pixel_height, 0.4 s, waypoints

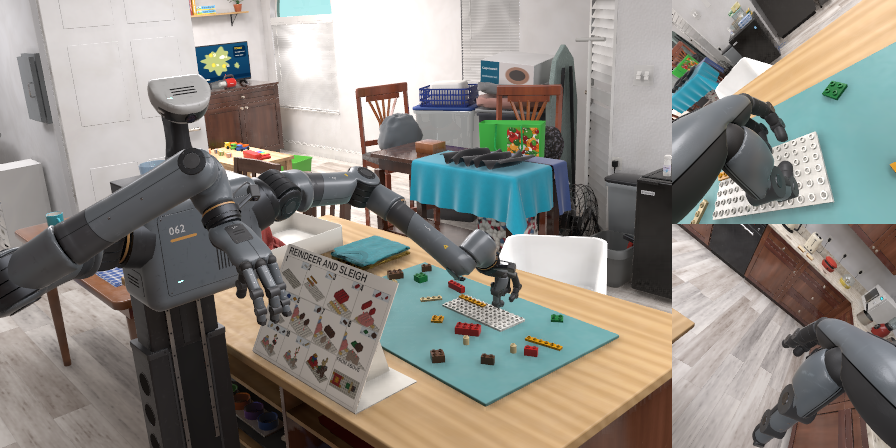R -160 454 1056, 0 100 0, 62 0 -78, 96, tips 17 -13 122, 29 106 123, 6 107 125, -18 107 121. L 391 796 1717, 1 100 1, -64 1 -77, 13, tips 17 -26 108, 26 -67 109, 6 -44 75, -13 -40 66. Base. Camera 862, -2 30 95, 100 8 0

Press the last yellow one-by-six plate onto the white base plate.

R259300408 L527318056500500500501t500500500i500500500m500500500r500500500 B500500499
